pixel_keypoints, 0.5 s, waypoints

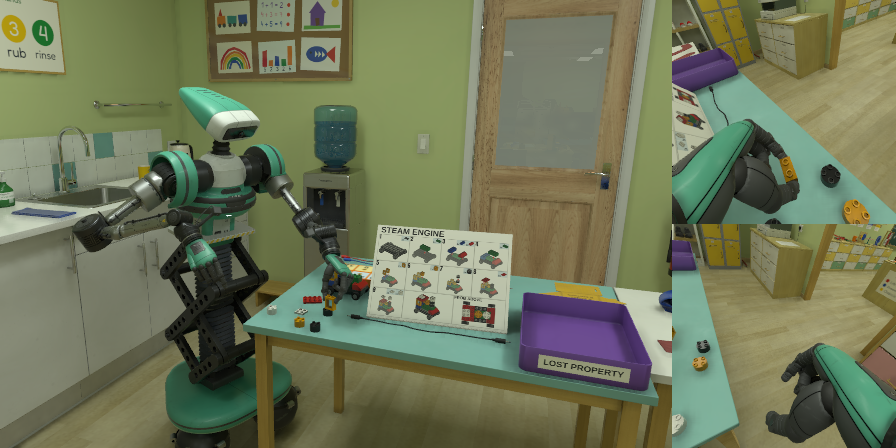R -328 165 1471, 38 85 38, 39 22 -89, 27, tips 15 18 124, 15 76 125, 6 44 74, -10 40 66, -22 39 59. L -14 224 1542, -28 95 -16, -80 -13 59, 14, tips 15 -26 124, 15 -67 125, 7 -44 64, -10 -41 57, -22 -41 52. Base. Camera 655, 1 -97 -23

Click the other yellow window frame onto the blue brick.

R367532500385579503388589498t500500500i500499500m500500500r500500500l501500500 L506515556494567553500569559t501482495i503518495m500500499r500498499l500499499 B500500500
